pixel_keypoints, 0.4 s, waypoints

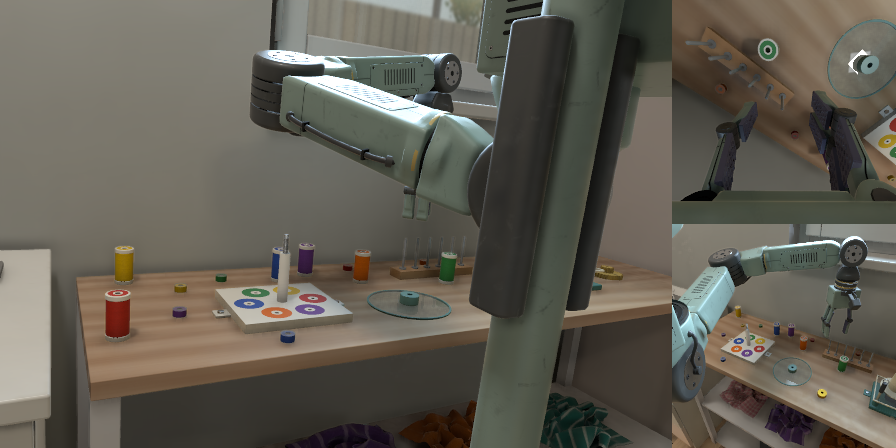R 160 -30 1001, -8 98 18, -40 13 -91, 61. Base. Camera 280, 9 -98 -18

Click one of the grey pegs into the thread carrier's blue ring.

R574400518569492500565495537 B500500500
